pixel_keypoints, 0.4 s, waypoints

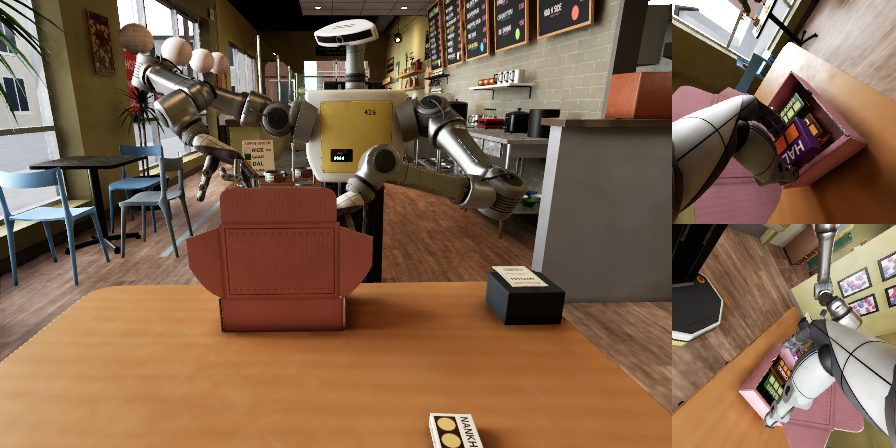R -259 -68 999, 7 99 -9, 98 -5 19, 104, tips 9 -10 133, 26 111 135, 7 112 136, -11 43 71. L -12 77 892, 2 100 -6, 100 -1 3, 53, tips 13 -16 134, 26 -84 135, 7 -85 135, -11 -47 60. Base. Camera 1193, 0 -96 -28

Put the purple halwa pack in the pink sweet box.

R389383500367458501416455499t500500500i500501499m500500500r500500500 L470473496483557495457558495t500485498i499508500m500507499r500500500 B500500500
